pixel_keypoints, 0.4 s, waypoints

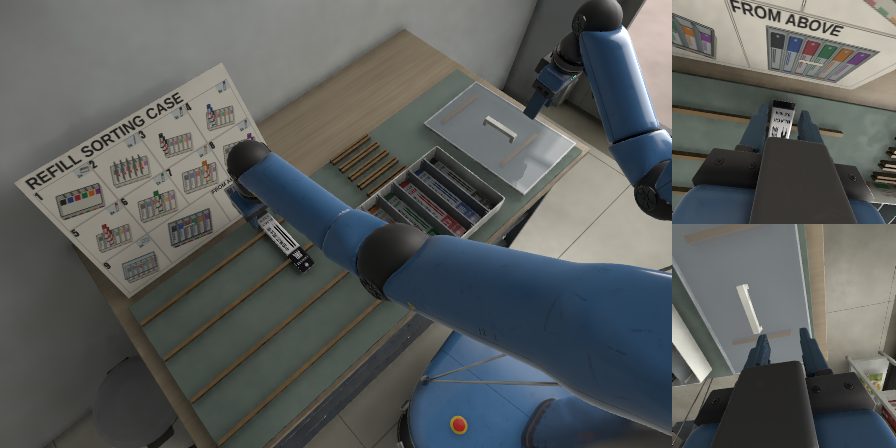R 452 -264 947, -2 42 91, 76 -59 28, 44. L -158 -21 915, -7 36 93, 75 -59 29, 44. Base. Camera 830, -5 -48 -87

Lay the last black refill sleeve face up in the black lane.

R728262500 L421454516439476514415502514 B500500500
